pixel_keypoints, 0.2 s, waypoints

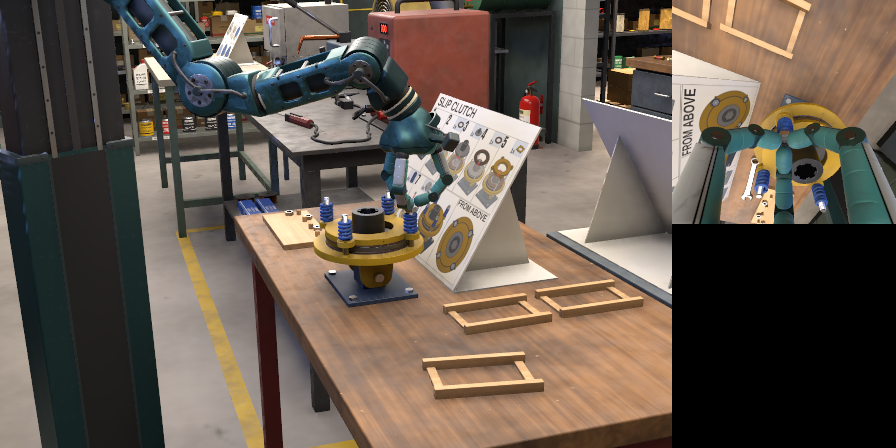R 121 -28 1371, 3 96 29, -99 6 -10, 9, tips 0 -12 137, 12 7 138, -11 6 138. Base. Camera 529, -4 -96 -29

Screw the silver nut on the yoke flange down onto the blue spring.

R573362499582469504565475494t500501500i501500501m499501501
